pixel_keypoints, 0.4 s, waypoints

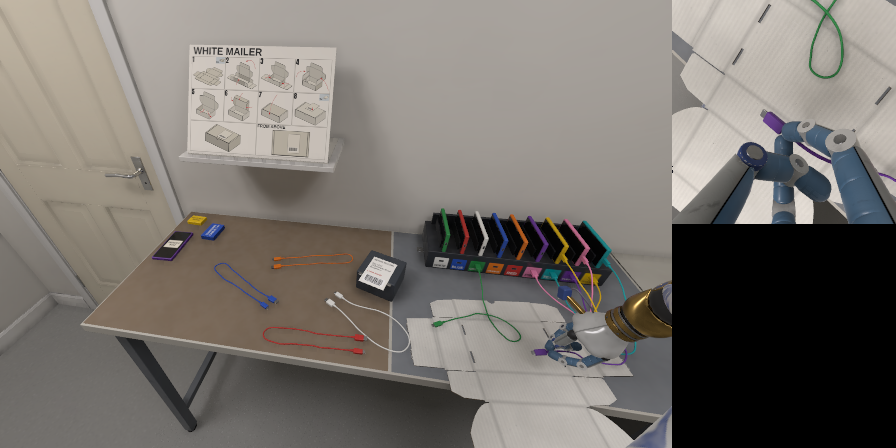R 476 279 666, -31 60 74, 95 21 23, 13, tips 0 29 101, 7 3 144, -7 3 144. Base. Camera 721, 0 -80 -60

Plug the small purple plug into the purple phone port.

R751645529708650565716652551t500499500i494499497m504499498 B500500500
